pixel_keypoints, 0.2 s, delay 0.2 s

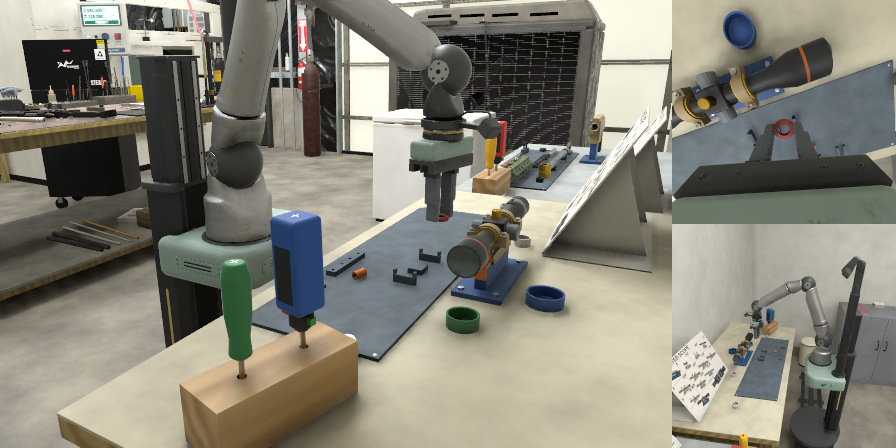R 171 -20 885, 1 96 29, -71 22 -67, 28. Base. Camera 378, -2 -96 -30

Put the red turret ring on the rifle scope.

R658350532656454520650457542 B500500500
